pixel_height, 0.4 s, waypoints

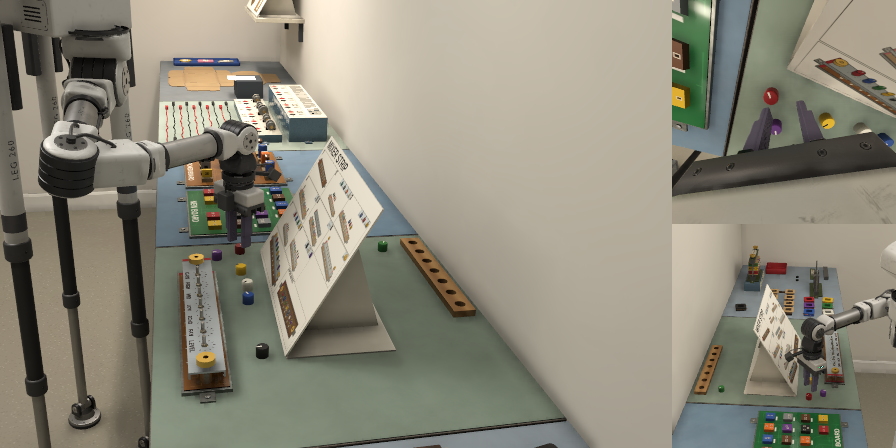R -181 625 1393, 0 100 0, 74 0 -68, 35. Base. Camera 670, 2 39 92, 100 -4 0

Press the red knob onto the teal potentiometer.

R239241025500500500500 B500500500
